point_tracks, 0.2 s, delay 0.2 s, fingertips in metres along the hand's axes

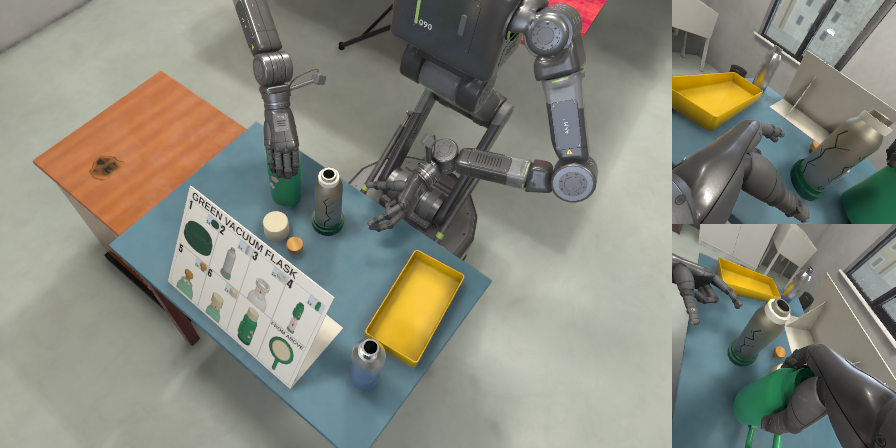R -114 -157 1287, -6 51 86, 21 85 -49, 71, tips 18 1 125, 21 85 126, 3 89 125, -13 87 121, -27 84 109. L 90 -49 1325, -94 20 28, -3 -86 51, 96, tips 15 12 123, 24 -106 124, 6 -106 125, -10 -41 66, -22 -39 59. Base. Camera 1926, 2 -51 -86
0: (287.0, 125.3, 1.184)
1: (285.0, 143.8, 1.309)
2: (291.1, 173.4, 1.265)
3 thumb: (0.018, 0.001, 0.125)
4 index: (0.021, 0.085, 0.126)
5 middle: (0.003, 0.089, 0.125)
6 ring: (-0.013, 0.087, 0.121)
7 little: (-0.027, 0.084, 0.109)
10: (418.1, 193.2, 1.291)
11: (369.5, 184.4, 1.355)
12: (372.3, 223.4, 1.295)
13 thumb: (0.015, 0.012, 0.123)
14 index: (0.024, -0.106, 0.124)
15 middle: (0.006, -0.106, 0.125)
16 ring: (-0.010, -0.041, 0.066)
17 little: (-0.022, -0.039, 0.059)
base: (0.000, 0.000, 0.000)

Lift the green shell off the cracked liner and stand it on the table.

0: (287.6, 129.8, 1.196)
1: (285.9, 150.0, 1.317)
2: (291.0, 174.7, 1.280)
3 thumb: (0.018, 0.046, 0.119)
4 index: (0.020, 0.062, 0.123)
5 middle: (0.004, 0.076, 0.123)
6 ring: (-0.013, 0.082, 0.121)
10: (418.3, 193.2, 1.291)
11: (369.6, 184.5, 1.354)
12: (372.5, 223.4, 1.295)
17 little: (-0.021, -0.039, 0.059)
